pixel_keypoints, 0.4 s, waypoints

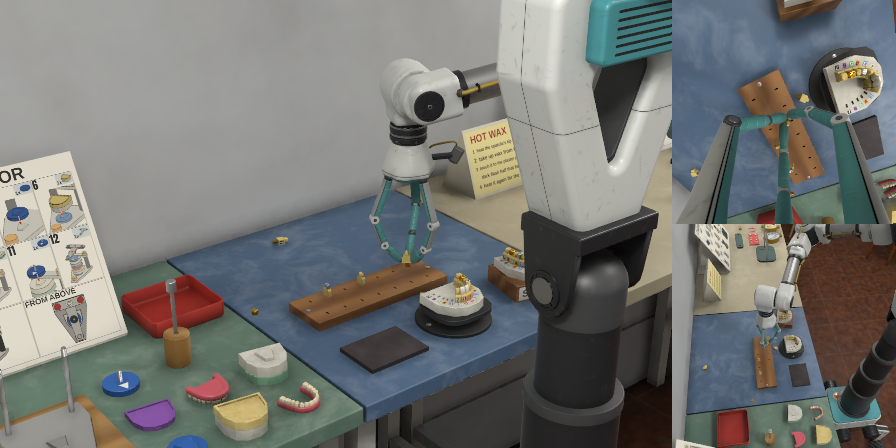R 121 51 1806, 3 91 42, -32 40 -86, 6, tips 0 -2 198, 11 6 198, -13 7 198. Base. Camera 869, -1 -91 -42

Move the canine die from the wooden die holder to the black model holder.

R589453465587552464594559467t500504498i491496497m508496497 B500500500
